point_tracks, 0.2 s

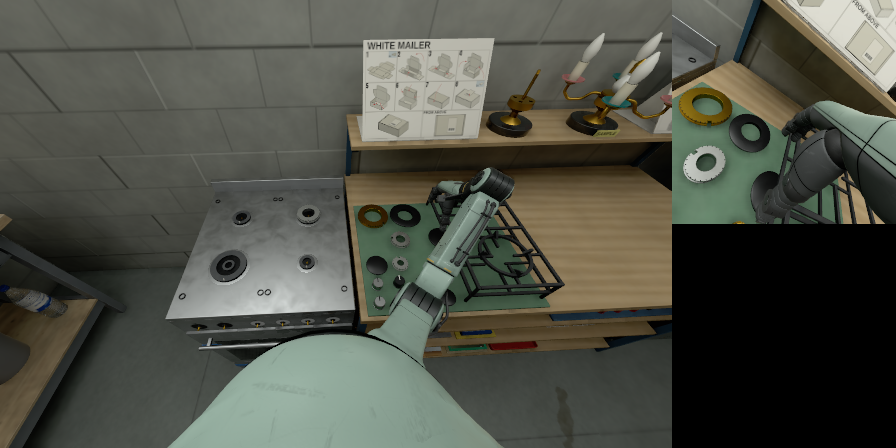R 354 -41 824, 0 63 78, 4 -78 63, 109, tips 19 -8 149, 31 120 150, 8 120 150, -13 48 79. Base. Head -1 50. Camera 1641, 0 -64 -77
0: (450.9, 184.8, 0.731)
1: (442.4, 225.8, 0.783)
2: (433.6, 197.9, 0.865)
3: (0.019, -0.008, 0.149)
4: (0.031, 0.120, 0.150)
5: (0.008, 0.120, 0.150)
6: (-0.013, 0.048, 0.079)
base: (0.000, 0.000, 0.000)
head: (-0.019, 0.874)

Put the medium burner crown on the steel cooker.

0: (448.4, 186.3, 0.734)
1: (439.1, 226.1, 0.789)
2: (432.5, 199.8, 0.866)
3: (0.019, -0.004, 0.149)
4: (0.031, 0.115, 0.150)
5: (0.008, 0.115, 0.150)
6: (-0.013, 0.048, 0.080)
